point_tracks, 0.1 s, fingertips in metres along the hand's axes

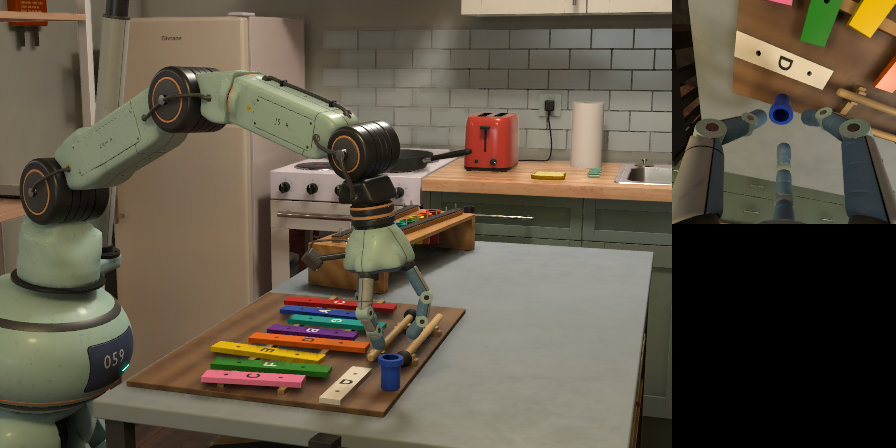R 72 148 1348, 14 98 14, 50 -20 85, 46, tips 0 -31 147, 27 16 146, -27 15 146. Base. Camera 483, -1 -98 -19
0: (376.1, 245.3, 1.330)
1: (376.8, 338.2, 1.320)
2: (398.6, 324.3, 1.375)
3 thumb: (0.000, -0.031, 0.147)
4 index: (0.027, 0.016, 0.146)
5 middle: (-0.027, 0.015, 0.146)
base: (0.000, 0.000, 0.000)

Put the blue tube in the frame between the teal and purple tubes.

0: (376.4, 244.9, 1.331)
1: (377.1, 337.7, 1.321)
2: (398.9, 323.9, 1.376)
5 middle: (-0.027, 0.015, 0.147)
base: (0.000, -0.008, 0.000)
